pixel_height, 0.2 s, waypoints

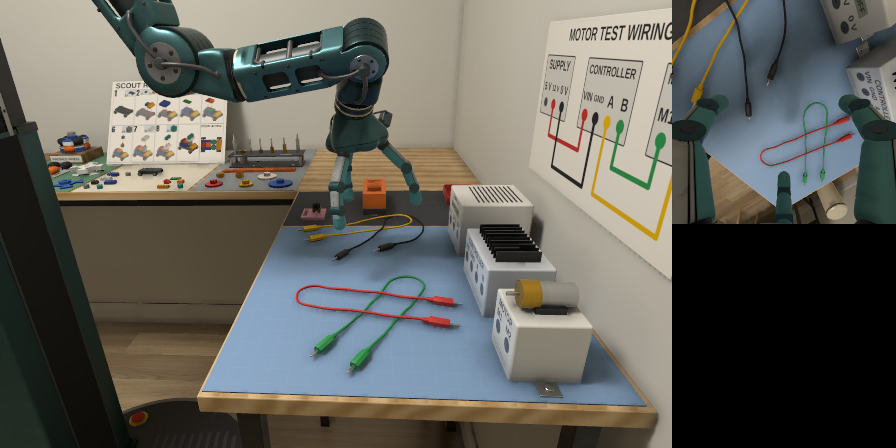R 44 246 670, 15 99 -5, 38 -10 -92, 139, tips 0 -78 153, 68 39 153, -68 39 153. Base. Camera 364, -1 39 92, 100 3 0

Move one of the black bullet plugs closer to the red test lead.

R371207102502530501471t500512500i485492500m515492500
